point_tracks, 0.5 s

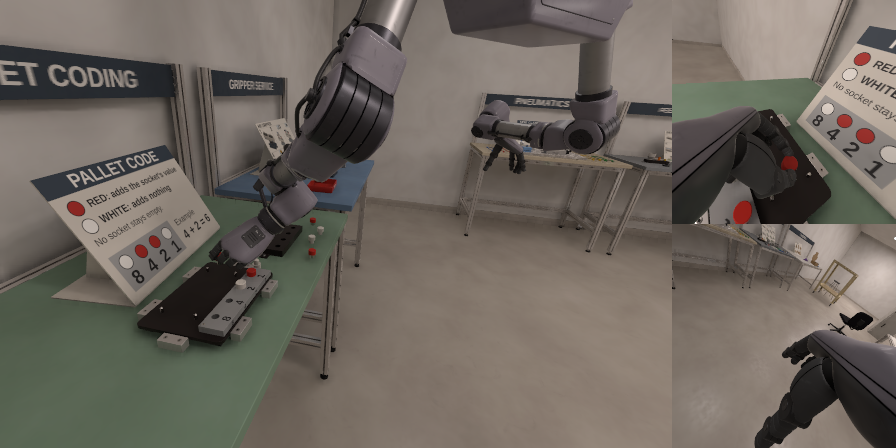R 620 -210 1199, -8 86 50, 98 -1 17, 96, tips 15 -12 123, 26 105 124, 5 106 125, -16 106 122, -40 102 103. L -264 73 728, -63 47 62, 45 -43 78, 7, tips 13 -30 124, 22 -59 126, 5 -45 63, -12 -43 56, -28 -40 51. Base. Camera 1301, 6 -92 -39
0: (510.5, 135.7, 1.139)
1: (485.2, 167.0, 1.189)
2: (512.7, 167.7, 1.209)
3: (0.015, -0.012, 0.123)
4: (0.026, 0.105, 0.124)
5: (0.005, 0.106, 0.125)
6: (-0.016, 0.106, 0.122)
7: (-0.040, 0.102, 0.103)
10: (243.3, 231.0, 0.653)
11: (224.3, 251.7, 0.739)
12: (215.6, 257.7, 0.718)
13: (0.013, -0.030, 0.124)
14: (0.022, -0.059, 0.126)
15: (0.005, -0.045, 0.063)
16: (-0.012, -0.043, 0.056)
17: (-0.028, -0.040, 0.051)
base: (0.000, 0.000, 0.000)

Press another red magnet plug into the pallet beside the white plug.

0: (510.4, 135.7, 1.139)
1: (485.1, 167.0, 1.189)
2: (512.6, 167.7, 1.209)
10: (256.2, 259.9, 0.577)
11: (231.0, 280.7, 0.657)
12: (224.5, 286.8, 0.641)
13: (0.017, -0.048, 0.117)
14: (0.021, -0.040, 0.118)
17: (-0.027, -0.040, 0.051)
